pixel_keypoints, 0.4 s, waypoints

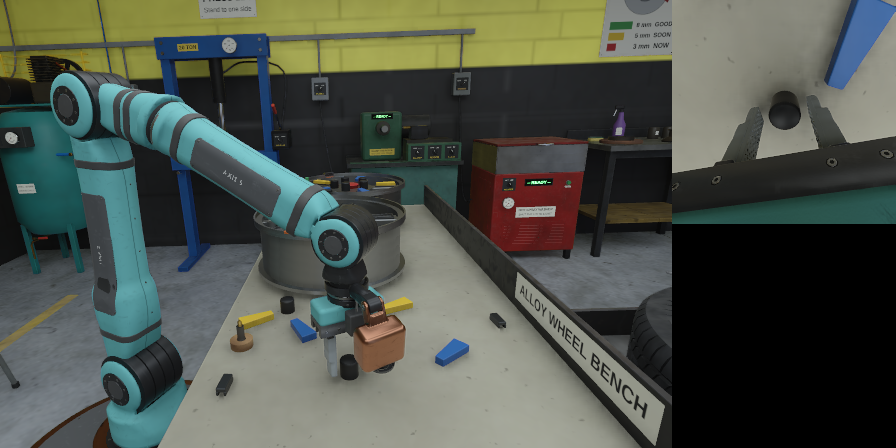R 21 232 663, 3 96 28, 92 -14 37, 49. Base. Camera 435, -3 -96 -28

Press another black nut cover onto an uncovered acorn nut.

R510608500506707514518702486
